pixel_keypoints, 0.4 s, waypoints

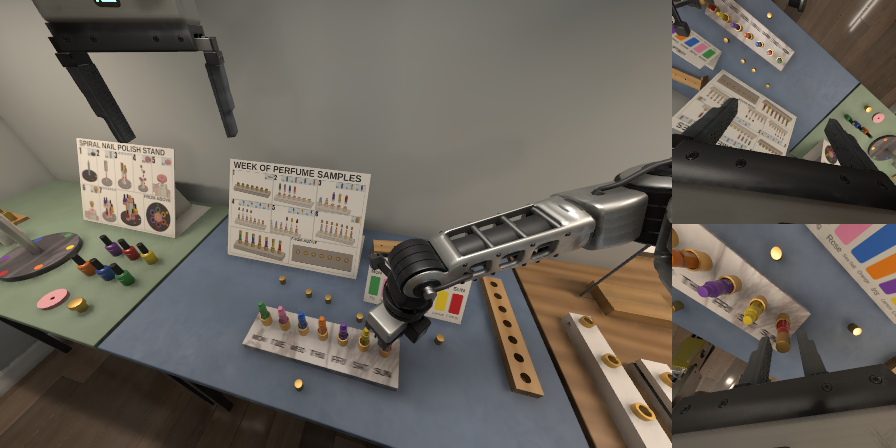R 106 217 431, 0 76 65, 80 -39 45, 32. L -191 -116 269, 0 77 64, -99 10 -12, 110. Base. Camera 547, 0 -76 -64

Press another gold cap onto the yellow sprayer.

R573597442 L278142500 B500500500
